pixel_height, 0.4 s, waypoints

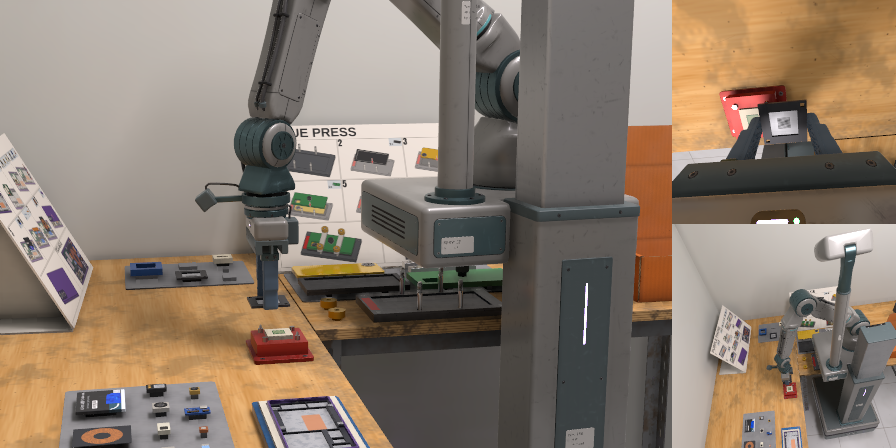R -100 387 1499, 0 100 1, -20 -1 98, 55. Base. Camera 460, 0 18 98, 100 0 0

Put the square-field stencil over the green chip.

R277315053500500500495 B500500500
